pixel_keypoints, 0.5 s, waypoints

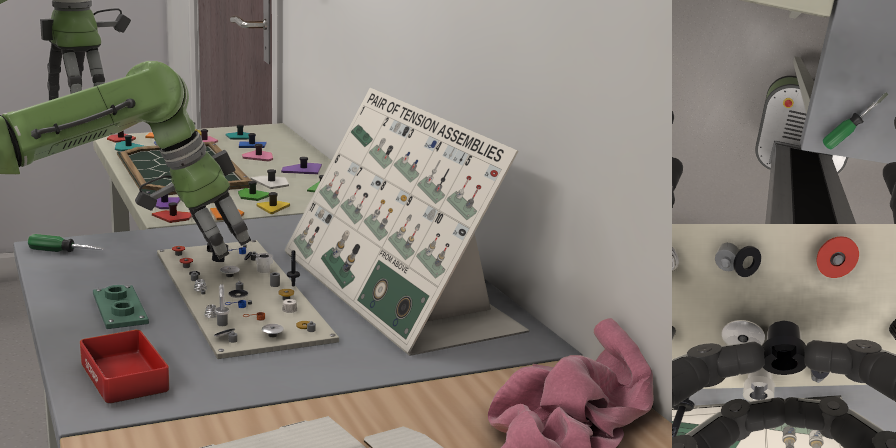R -151 33 1577, 37 83 43, -34 -31 89, 18, tips 18 -17 131, 18 18 131, -18 6 131, -18 -6 131. L -407 -189 1721, -2 95 32, 48 29 -83, 126, tips 18 74 147, 18 -74 147, -18 -74 147, -18 74 147. Base. Camera 587, 2 -95 -32

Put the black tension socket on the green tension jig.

R289461426330577432326568425t500506497i500490496m500490495r500510495 L238206500256334500230306500 B500500500
